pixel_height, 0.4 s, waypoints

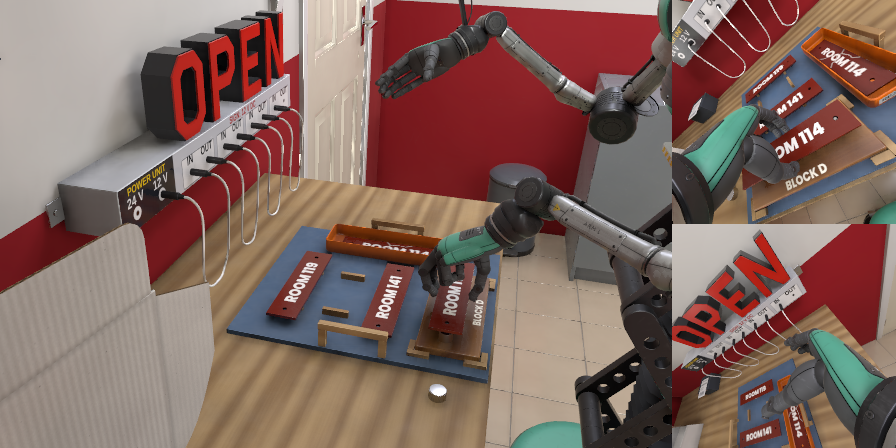R 143 316 1267, -51 39 -77, -72 31 63, 96, tips 15 -12 123, 21 106 124, 4 106 125, -13 107 122, -28 104 102. L 209 575 897, -3 100 2, 96 3 -28, 48, tips 15 -15 124, 24 -78 126, 6 -78 125, -10 -43 56, -22 -42 51. Base. Camera 633, 1 45 89, 100 -2 0

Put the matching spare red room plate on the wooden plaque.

R403079318 L452294049500500500485t501490499i500505500m500505499r500500500l500500500 B500500500
